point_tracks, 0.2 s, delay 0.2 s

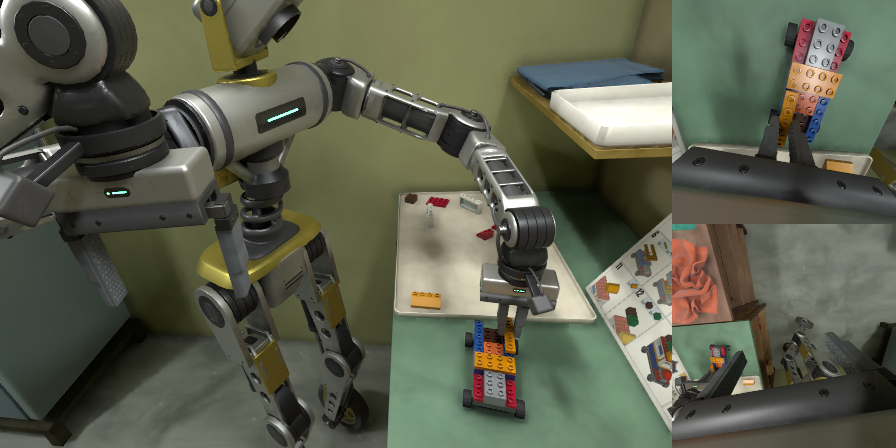R -146 57 347, 10 86 50, -99 8 7, 110. L 307 184 673, 10 86 51, -95 -7 31, 14. Base. Camera 609, -10 -86 -51
0: (125.6, 161.6, 0.287)
1: (244.8, 280.0, 0.343)
2: (107.3, 289.5, 0.352)
10: (518.2, 273.5, 0.612)
11: (497.9, 325.4, 0.678)
12: (519.0, 328.5, 0.667)
base: (0.000, 0.000, 0.000)

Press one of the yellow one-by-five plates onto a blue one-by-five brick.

0: (125.6, 161.5, 0.287)
1: (244.7, 279.9, 0.343)
2: (107.4, 289.4, 0.352)
10: (517.2, 275.4, 0.615)
11: (501.6, 327.7, 0.678)
12: (514.1, 329.5, 0.672)
